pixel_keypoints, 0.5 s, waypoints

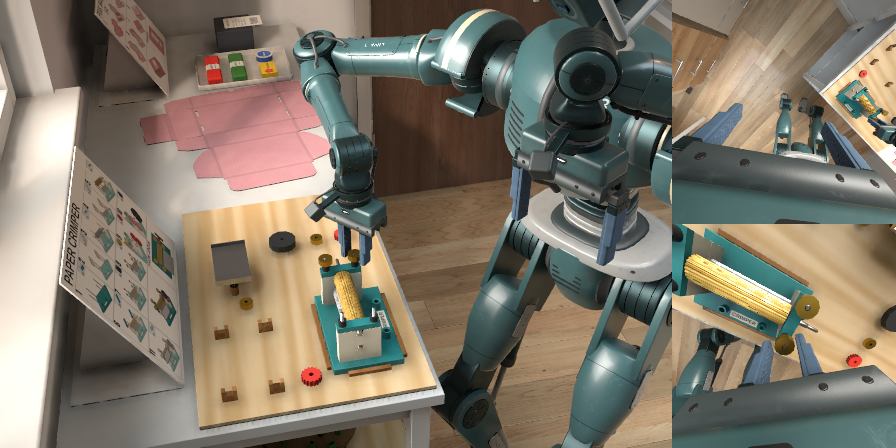R 36 53 1528, 4 81 59, -78 -34 52, 32. L 262 7 978, 4 81 58, -66 -42 63, 110. Base. Camera 1065, -4 -81 -58

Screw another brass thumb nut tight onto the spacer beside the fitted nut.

R516461500531536515505549486 L736374500 B500500500
